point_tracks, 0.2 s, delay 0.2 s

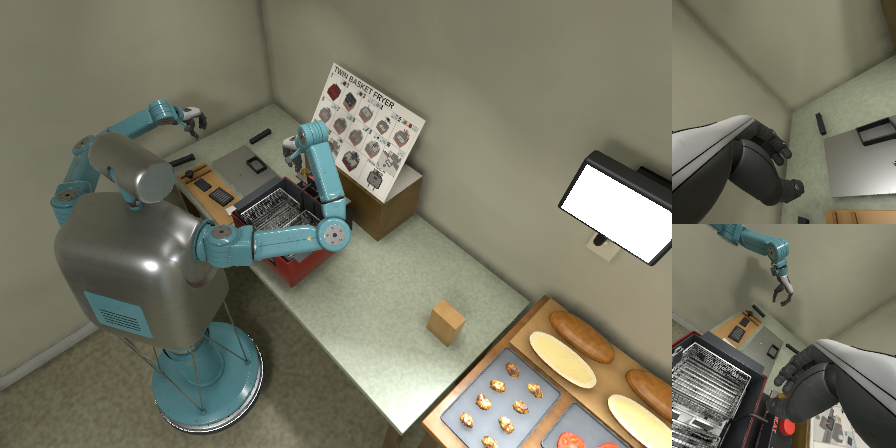R -132 -186 1432, 1 62 78, -56 -65 52, 18, tips 16 30 125, 22 63 125, 4 63 125. L -524 -358 1720, 6 51 86, -36 82 -45, 33, tips 15 -23 124, 21 -70 125, 4 -70 125. Base. Camera 2139, -1 -62 -78
0: (290.4, 135.8, 1.338)
1: (296.8, 168.2, 1.423)
2: (290.8, 161.4, 1.442)
3: (0.016, 0.030, 0.125)
4: (0.022, 0.063, 0.125)
5: (0.004, 0.063, 0.125)
10: (187.8, 107.0, 1.616)
11: (195.1, 134.7, 1.708)
12: (202.0, 124.8, 1.731)
13: (0.015, -0.023, 0.124)
14: (0.021, -0.070, 0.125)
15: (0.004, -0.070, 0.125)
base: (0.000, 0.000, 0.000)

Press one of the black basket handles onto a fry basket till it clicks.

0: (290.5, 135.8, 1.338)
1: (296.9, 168.3, 1.423)
2: (290.8, 161.4, 1.442)
3: (0.016, 0.030, 0.124)
10: (184.2, 108.0, 1.635)
11: (191.6, 136.0, 1.724)
12: (196.6, 125.9, 1.751)
13: (0.015, -0.022, 0.124)
15: (0.004, -0.071, 0.125)
